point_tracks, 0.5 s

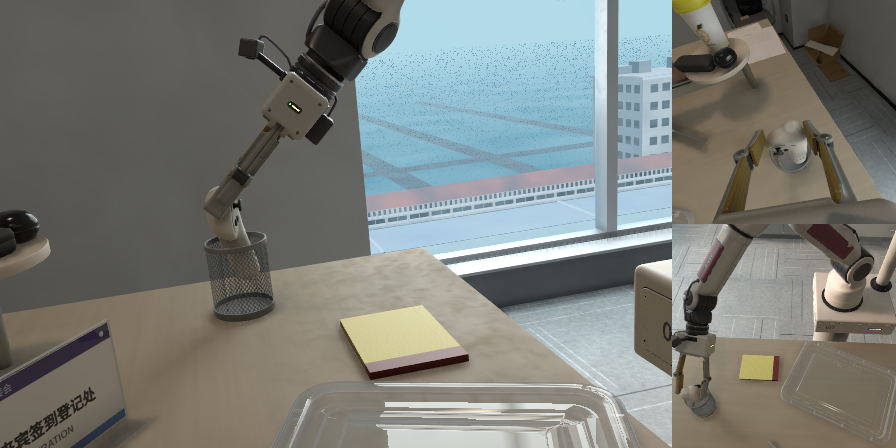R -143 -36 857, -63 76 19, -2 -26 97, 65. Camera 325, -10 -96 -25
0: (280.7, 121.2, 0.834)
1: (218.4, 202.7, 0.816)
2: (227.4, 188.0, 0.897)

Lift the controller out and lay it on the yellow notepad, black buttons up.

0: (272.1, 57.0, 0.809)
1: (193.0, 125.1, 0.795)
2: (217.8, 131.0, 0.868)
